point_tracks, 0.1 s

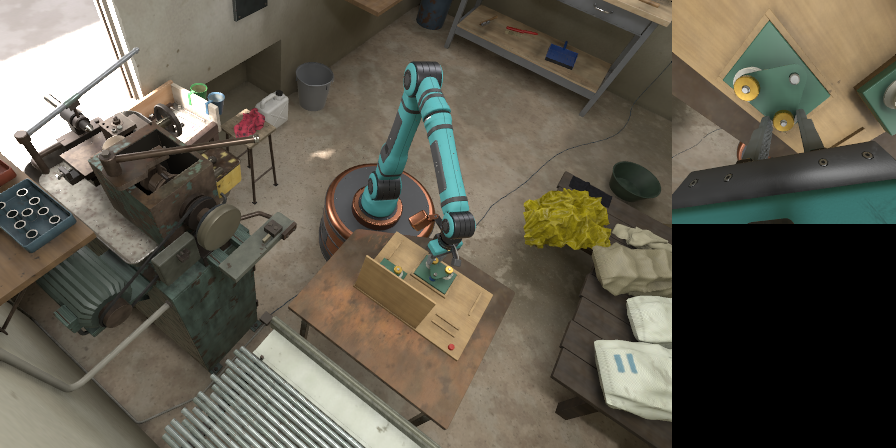R 354 128 1437, -12 56 82, -92 25 -31, 35. Base. Camera 2077, 13 -56 -82
0: (445.6, 241.3, 1.338)
1: (440.2, 256.6, 1.445)
2: (427.4, 260.9, 1.428)
base: (0.000, 0.000, 0.000)

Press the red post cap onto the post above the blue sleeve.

0: (445.9, 240.6, 1.337)
1: (441.4, 255.8, 1.445)
2: (426.9, 260.6, 1.426)
